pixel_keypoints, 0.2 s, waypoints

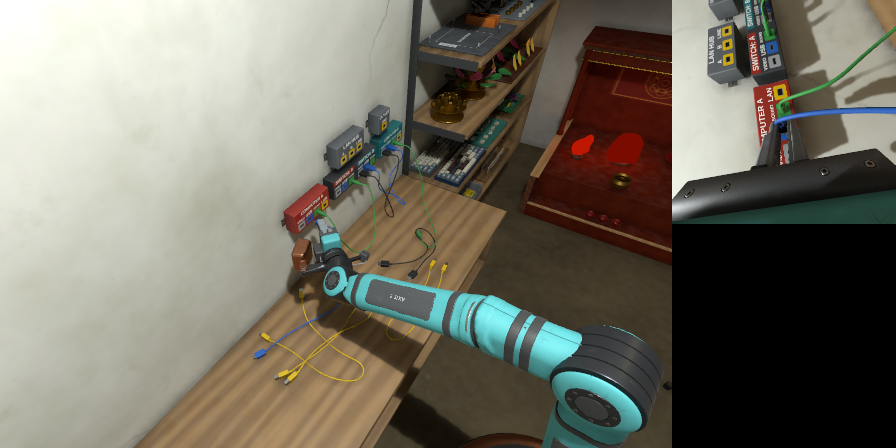R -42 6 1143, -28 -65 71, 5 72 69, 11. Camera 1037, -6 -73 -68

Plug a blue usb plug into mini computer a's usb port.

R494544501482496505483504499
